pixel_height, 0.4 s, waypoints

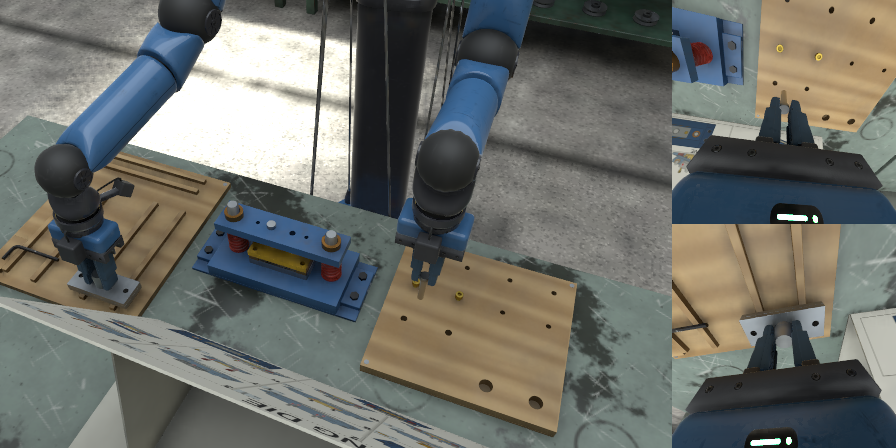R -384 808 585, -4 99 -10, 94 0 -35, 25. L 140 715 529, 0 100 0, 94 0 -35, 14. Base. Camera 842, 1 75 66, 100 -1 0

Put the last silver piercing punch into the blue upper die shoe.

R099276034500500500476 L345211192495501504486 B500500500
